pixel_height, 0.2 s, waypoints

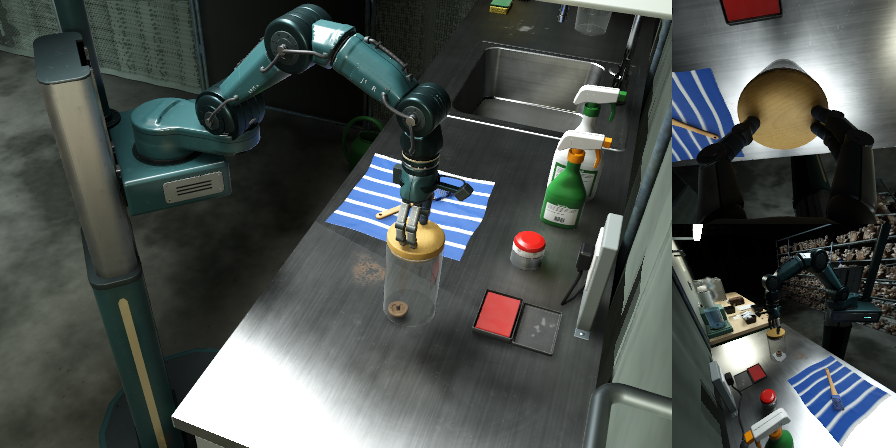R 137 725 896, 2 100 -2, -47 0 -88, 52, tips 0 -32 122, 10 34 123, -10 34 123. Camera 918, 0 62 78, 100 0 0

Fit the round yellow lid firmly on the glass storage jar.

R415231185500500500516t500490500i500507500m500507500
